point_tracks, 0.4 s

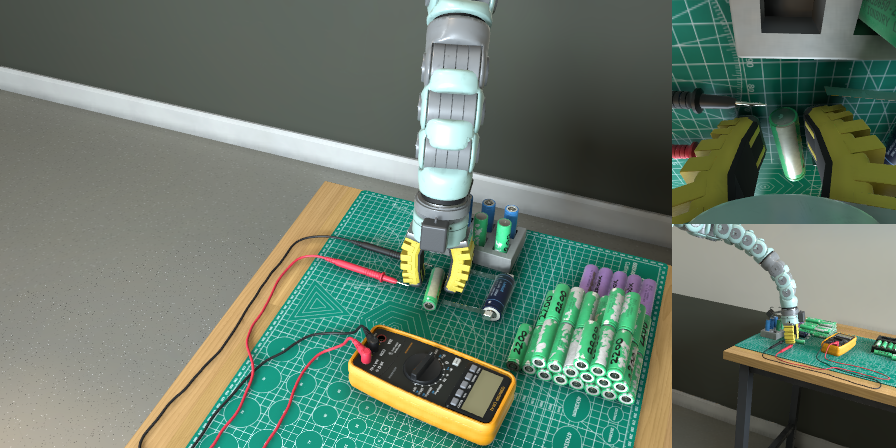R 131 70 1045, -2 87 48, 96 15 -23, 30. Camera 748, -4 -76 -64
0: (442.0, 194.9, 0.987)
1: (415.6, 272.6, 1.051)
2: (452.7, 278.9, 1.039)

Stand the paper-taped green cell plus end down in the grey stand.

0: (442.0, 194.8, 0.987)
1: (419.5, 273.2, 1.050)
2: (448.8, 278.2, 1.041)
